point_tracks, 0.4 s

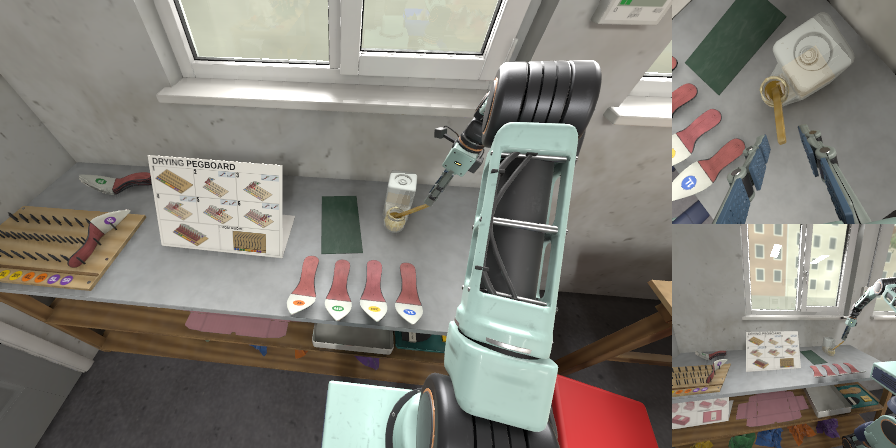R 294 -90 827, -21 59 78, 51 -61 60, 44. Base. Head 6 49. Camera 757, 0 -66 -75
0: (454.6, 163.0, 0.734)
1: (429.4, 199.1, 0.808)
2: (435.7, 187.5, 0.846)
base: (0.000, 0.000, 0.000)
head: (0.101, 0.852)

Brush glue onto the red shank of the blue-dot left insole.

0: (455.3, 181.1, 0.749)
1: (427.0, 210.6, 0.832)
2: (433.1, 199.8, 0.864)
head: (0.098, 0.850)
